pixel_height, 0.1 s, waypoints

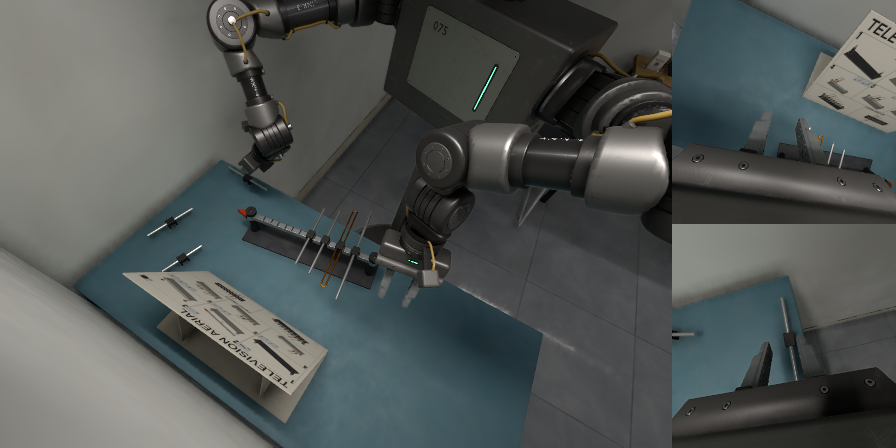R -222 768 717, -48 82 31, 54 0 84, 34. L 150 550 217, -13 94 -32, -93 -1 36, 34. Base. Camera 861, 6 83 55, 100 -8 0

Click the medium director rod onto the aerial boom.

R246165084500499500500 L394293311500500500500 B500500500
